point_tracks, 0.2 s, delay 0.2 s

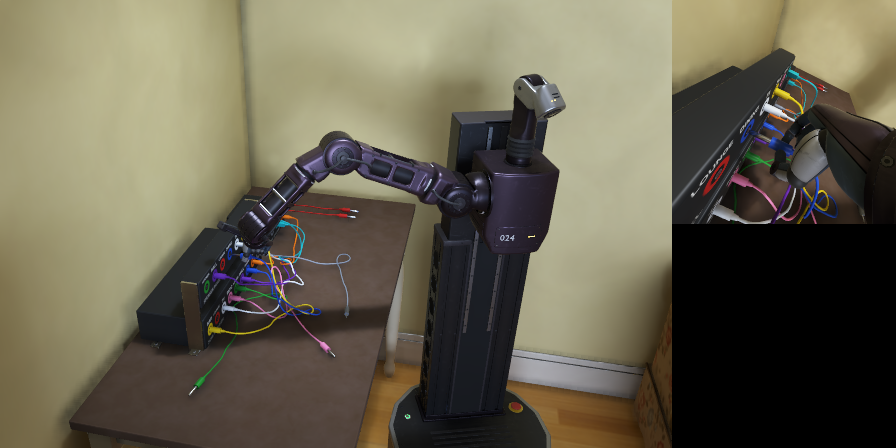R -232 92 1688, -32 78 54, 28 -46 84, 3, tips 15 27 90, 15 48 92, 6 38 53, -9 36 46, -18 35 42. Base. Camera 1054, 1 -88 -48
0: (258.3, 222.4, 1.624)
1: (244.8, 260.3, 1.679)
2: (248.3, 255.8, 1.698)
3: (0.015, 0.027, 0.090)
4: (0.015, 0.048, 0.092)
5: (0.006, 0.038, 0.053)
6: (-0.009, 0.036, 0.046)
7: (-0.018, 0.035, 0.042)
base: (0.000, 0.000, 0.000)

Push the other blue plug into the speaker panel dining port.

0: (260.4, 224.6, 1.625)
1: (242.2, 259.5, 1.682)
2: (245.3, 255.6, 1.699)
3: (0.016, 0.034, 0.087)
4: (0.016, 0.041, 0.088)
5: (0.006, 0.037, 0.053)
7: (-0.018, 0.035, 0.043)
